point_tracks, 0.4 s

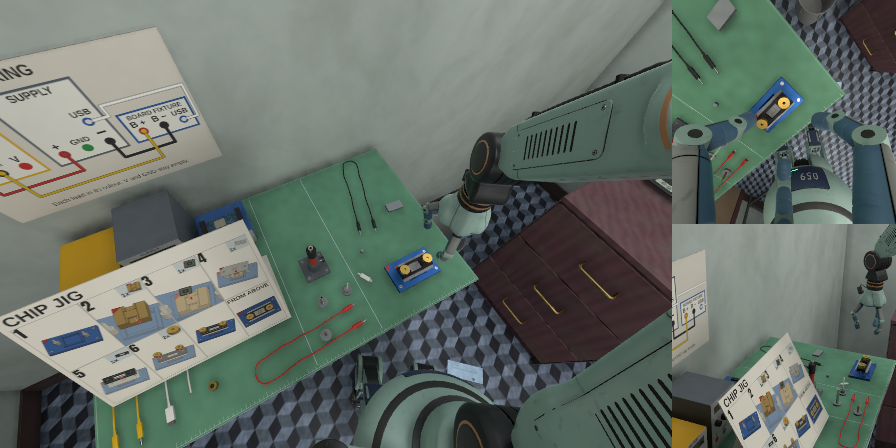R 244 31 601, 0 49 87, 66 65 -37, 70, tips 0 -43 145, 37 22 146, -37 21 145. Base. Camera 709, 0 -49 -87
0: (465.5, 207.8, 0.497)
1: (427.1, 223.6, 0.618)
2: (459.4, 250.3, 0.585)
3: (0.000, -0.043, 0.145)
4: (0.037, 0.022, 0.146)
5: (-0.037, 0.021, 0.145)
base: (0.000, 0.000, 0.000)

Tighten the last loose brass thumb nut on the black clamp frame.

done
